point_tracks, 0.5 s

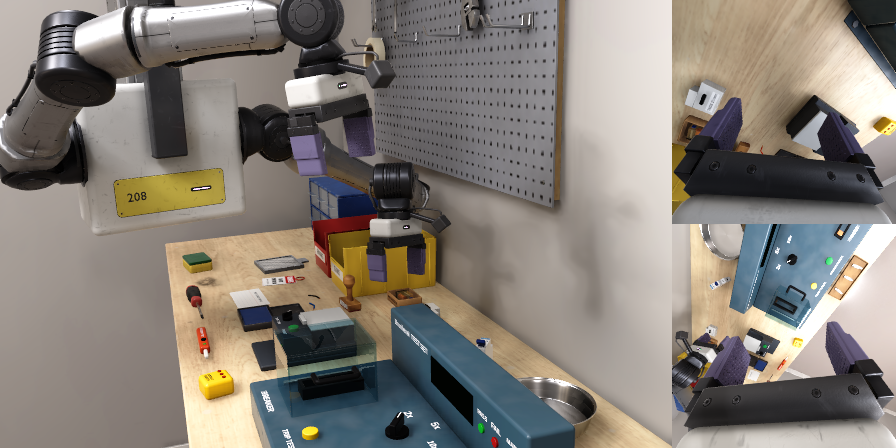R 2 -87 848, 18 95 24, -60 30 -74, 94. L 119 91 1279, 4 100 7, -75 8 -65, 94. Base. Camera 537, -5 -97 -23
0: (319.3, 59.8, 0.819)
1: (362.2, 145.5, 0.890)
2: (308.6, 165.6, 0.806)
10: (394.4, 208.2, 1.270)
11: (375.4, 274.3, 1.242)
12: (416.5, 266.8, 1.316)
base: (0.000, 0.000, 0.000)

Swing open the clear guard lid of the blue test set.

0: (318.4, 60.0, 0.819)
1: (361.5, 145.7, 0.890)
2: (307.7, 165.8, 0.806)
10: (393.8, 208.5, 1.270)
11: (374.8, 274.6, 1.242)
12: (415.9, 267.1, 1.316)
base: (0.071, -0.015, 0.284)
